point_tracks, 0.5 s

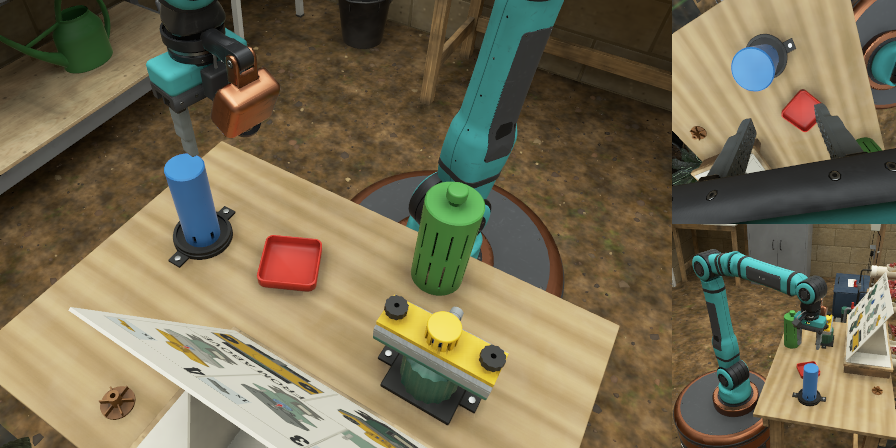R -160 -120 713, -1 65 76, 71 -53 47, 64. Camera 695, 1 -65 -76
0: (196.0, 49.2, 0.622)
1: (185.9, 146.2, 0.694)
2: (238.0, 117.0, 0.733)

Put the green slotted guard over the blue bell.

0: (332.9, 46.6, 0.586)
1: (309.7, 147.9, 0.659)
2: (353.7, 119.6, 0.695)
